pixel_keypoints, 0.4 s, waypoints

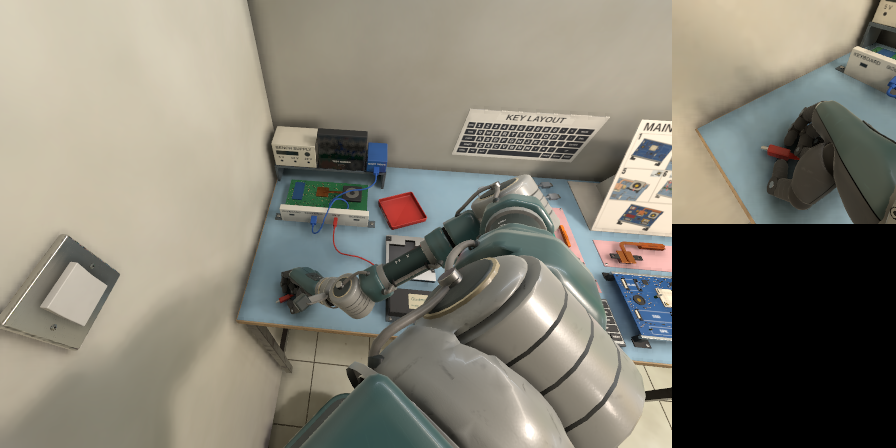R -124 187 750, -52 64 57, -42 -77 48, 10, tips 18 29 106, 18 65 108, 6 43 74, -10 40 66, -22 39 60. Base. Head -42 55. Camera 720, 0 -57 -82

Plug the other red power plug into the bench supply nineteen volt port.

R472572501452616504449605499t499505501i501492500m500500500r500500500l500500500 B500500500
